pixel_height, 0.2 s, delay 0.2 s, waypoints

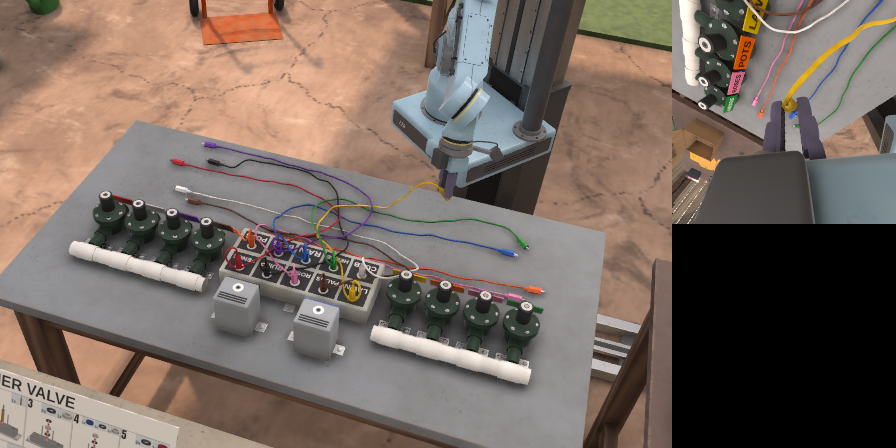R 268 1062 1209, -7 97 -25, -40 20 89, 13. Base. Camera 1268, 2 69 72, 100 -3 0

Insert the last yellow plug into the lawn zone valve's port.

R439199202495492516487 B500500500
